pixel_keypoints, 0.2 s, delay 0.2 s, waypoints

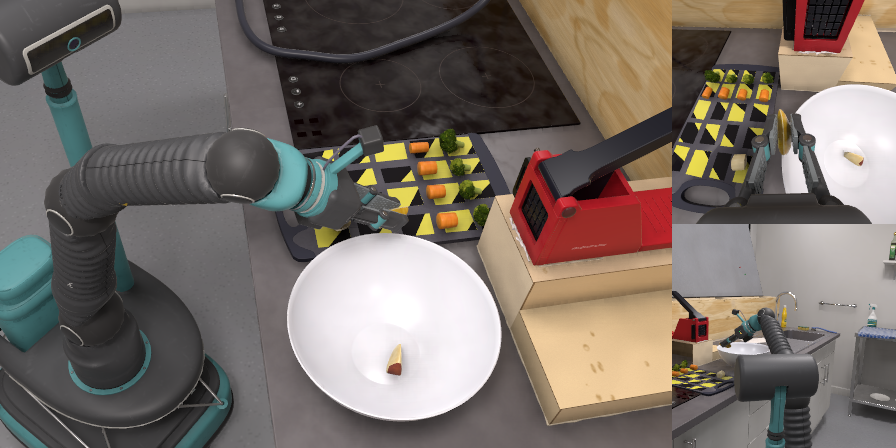R 71 -14 879, 73 21 65, 30 75 -59, 16. Camera 1708, 6 -63 -78

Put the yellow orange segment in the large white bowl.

R499492474567507471575536473
